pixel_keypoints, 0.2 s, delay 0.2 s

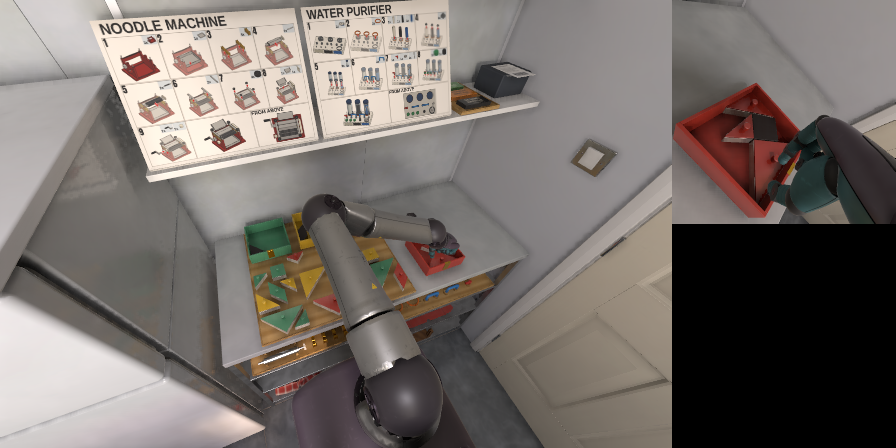R 366 105 955, 2 68 74, 82 -43 37, 12, tips 15 28 124, 15 66 126, 6 44 73, -10 41 64, -22 39 59. Base. Camera 1698, 0 -67 -74

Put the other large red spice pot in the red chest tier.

R570529460561563465566558462t500500500i500500500m500499501r500499501l501500500 B500500500
